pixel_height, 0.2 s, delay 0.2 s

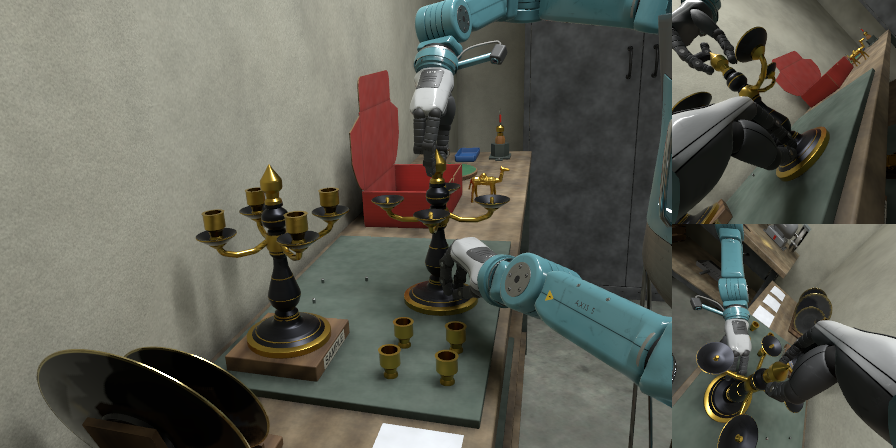R 134 175 827, 1 100 1, -46 1 -89, 18, tips 15 24 125, 15 70 125, 6 43 73. L 152 360 784, -22 77 60, 26 64 -72, 0, tips 15 -41 124, 22 -51 125, 4 -49 125. Camera 408, -2 30 95, 100 8 0

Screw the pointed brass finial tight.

R435162232500408500499t500500500i500500500m500500500 L456288048t501497499i499502499m500500500
